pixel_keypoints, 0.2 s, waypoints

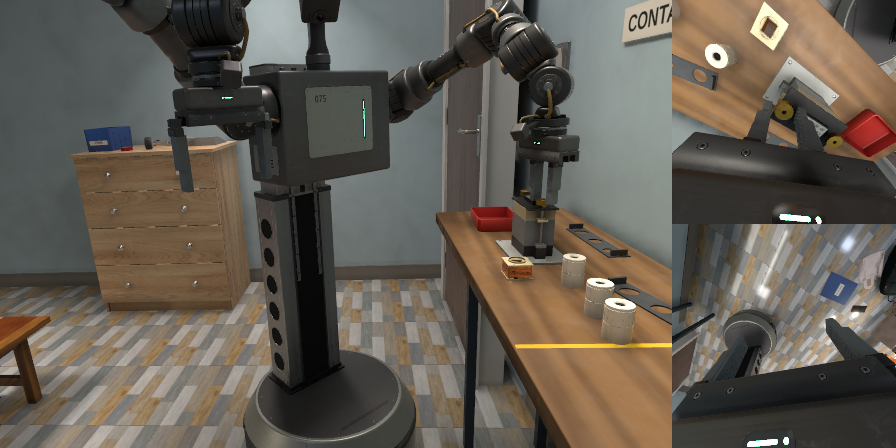R -152 -67 635, 5 96 27, -78 21 -60, 110. L 411 -55 888, 5 96 27, -30 -24 92, 32. Base. Camera 1160, -5 -96 -27

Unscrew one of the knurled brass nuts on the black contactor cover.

R382296500 L709365500702456484709458517 B500500500
